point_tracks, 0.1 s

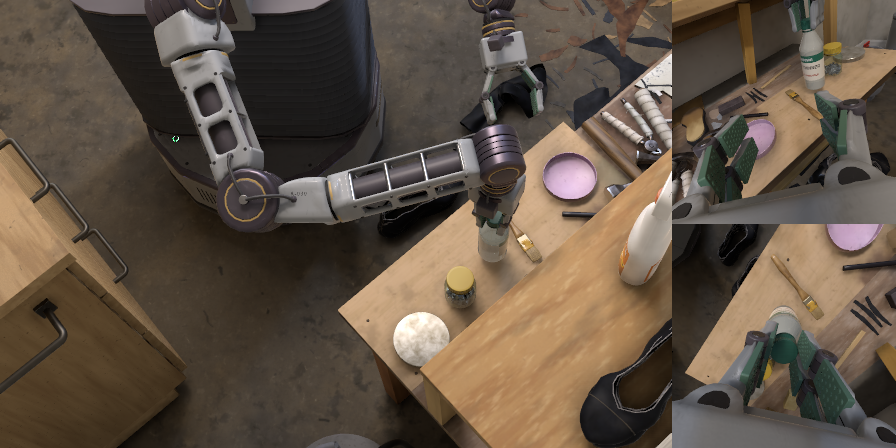R 284 -15 1608, 14 40 91, 87 38 -30, 26. L 346 -218 1746, 18 98 -5, -98 18 5, 78. Camera 2081, -13 -41 -90
0: (495.7, 185.2, 1.499)
1: (482.1, 209.8, 1.615)
2: (506.0, 219.6, 1.601)
10: (501.6, 50.4, 1.753)
11: (488.3, 115.4, 1.749)
12: (538.4, 105.8, 1.744)

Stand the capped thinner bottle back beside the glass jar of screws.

0: (493.0, 195.5, 1.509)
1: (482.5, 220.2, 1.623)
2: (500.3, 227.9, 1.612)
10: (501.7, 50.4, 1.753)
11: (488.3, 115.4, 1.749)
12: (538.5, 105.8, 1.744)
